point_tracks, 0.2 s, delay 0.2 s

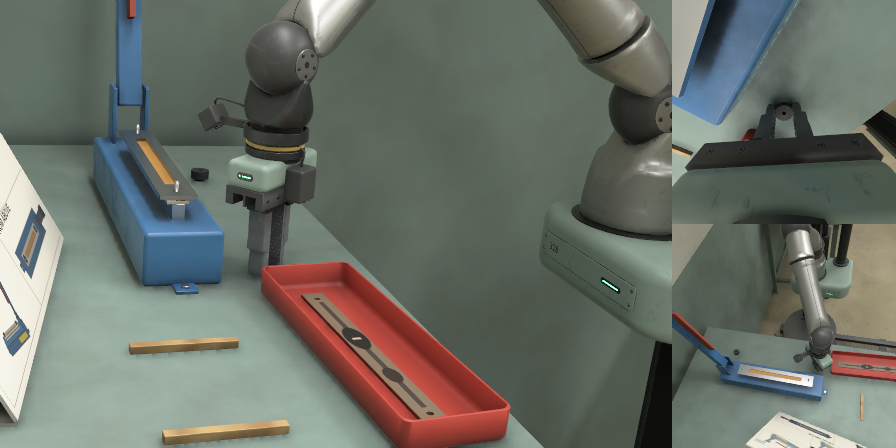R -77 39 1176, -9 95 31, 47 -23 85, 23. Camera 422, 9 -95 -31
0: (273.6, 153.5, 1.138)
1: (255.0, 263.6, 1.157)
2: (275.7, 253.4, 1.194)

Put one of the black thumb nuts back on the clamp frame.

0: (276.4, 117.5, 1.126)
1: (262.8, 227.0, 1.154)
2: (273.1, 222.5, 1.172)
